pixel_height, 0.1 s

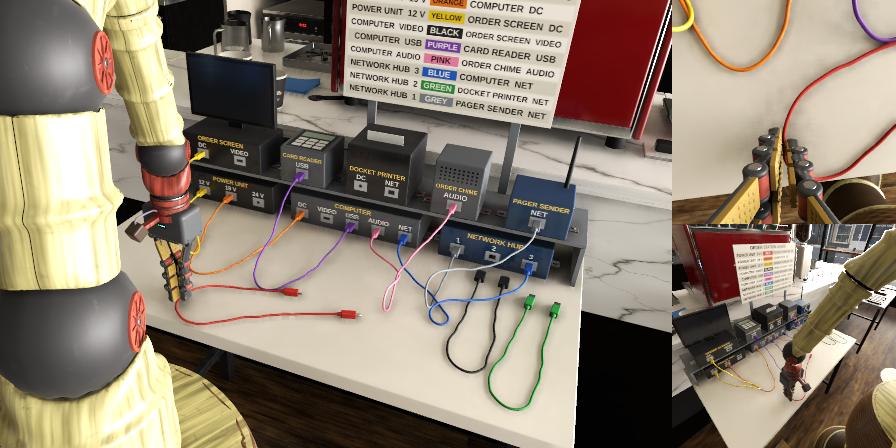R -266 653 856, 1 100 -1, 89 -1 -46, 3. Base. Camera 682, 2 51 86, 100 -3 0

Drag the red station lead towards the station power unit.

R176288024500499501497 B500500500
